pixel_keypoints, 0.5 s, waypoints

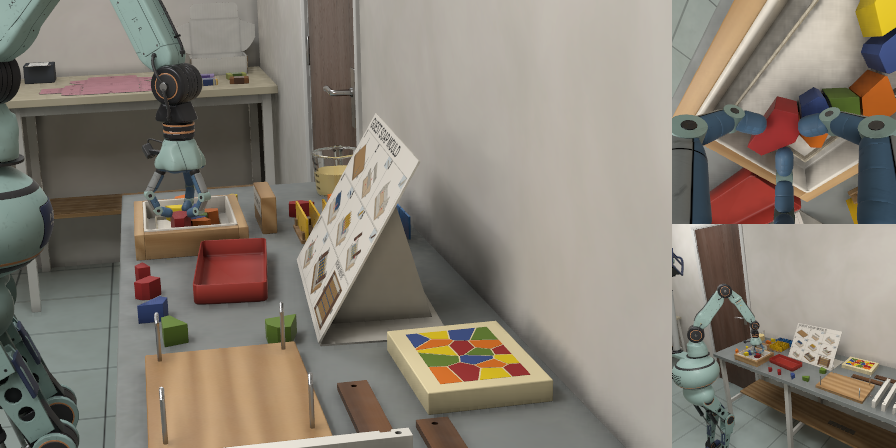R -294 -17 2118, 1 97 25, 93 -10 35, 32, tips 0 -27 133, 20 12 133, -20 12 132. Base. Camera 586, -3 -96 -26

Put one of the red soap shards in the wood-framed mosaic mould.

R345402501338495502357492500t500505497i497496498m502495498 B500500500
